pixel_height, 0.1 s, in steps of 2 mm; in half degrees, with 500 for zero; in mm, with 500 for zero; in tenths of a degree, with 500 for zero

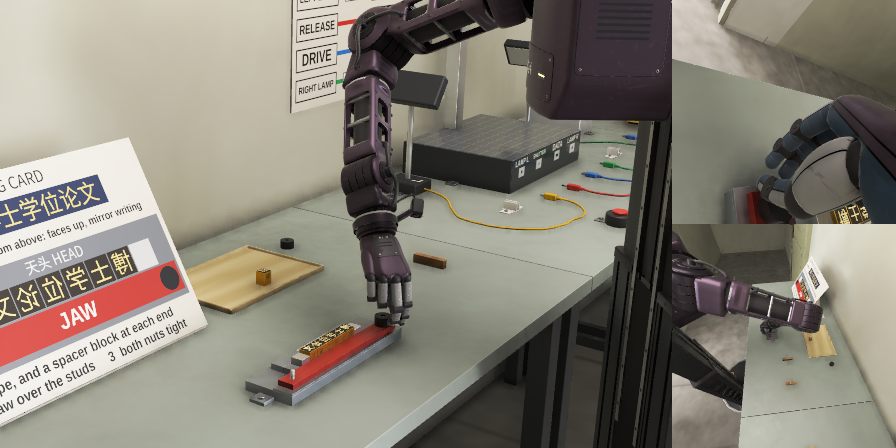R 99 604 1437, 2 100 -1, 27 -2 -96, 7, tips 17 32 103, 20 51 105, 5 51 106, -9 34 55, -18 33 50. Base. Camera 1448, 1 31 95, 100 -3 0

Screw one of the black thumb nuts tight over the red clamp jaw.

R387314421500499502542t475461496i500511500m500511500r500500500l500500500 B500500500
